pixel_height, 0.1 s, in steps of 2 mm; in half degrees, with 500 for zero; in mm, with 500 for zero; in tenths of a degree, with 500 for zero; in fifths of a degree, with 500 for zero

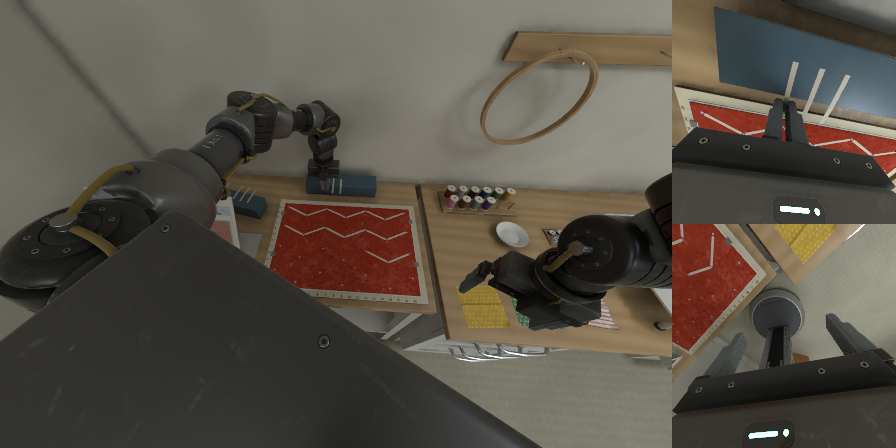R 292 412 105, 0 100 0, 85 0 -53, 110. L -44 655 619, 0 100 0, 100 0 -7, 6. Base. Head 32 56. Camera 1520, 0 83 56, 100 0 0

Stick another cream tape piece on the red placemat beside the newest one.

R499303554 L324184443500504500501
